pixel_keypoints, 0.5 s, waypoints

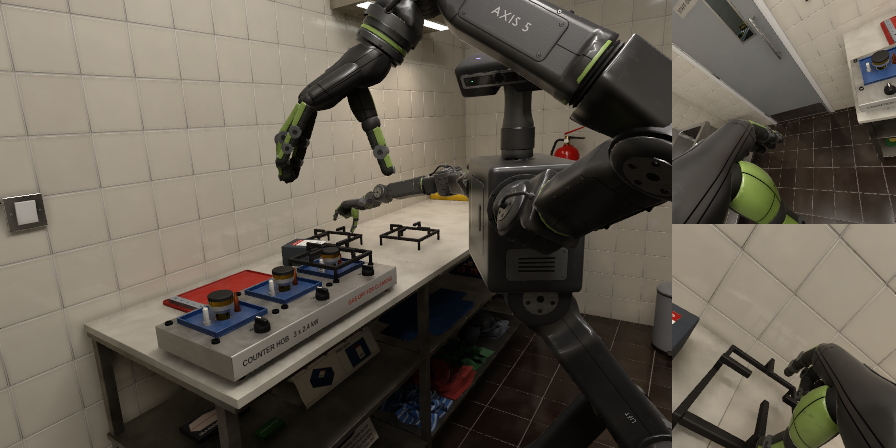R 32 -2 1795, -31 83 46, -74 -51 43, 53, tips 15 1 125, 15 93 126, 6 44 74, -10 40 66, -21 39 60. L 3 -67 537, 6 98 21, 99 -3 -16, 96, tips 15 12 123, 21 -106 124, 4 -106 125, -13 -107 122, -28 -104 102. Base. Camera 1350, -6 -98 -21

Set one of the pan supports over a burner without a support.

R516463501t500500500i500500500m500500500r500500500l500500500 L495260499 B500500500
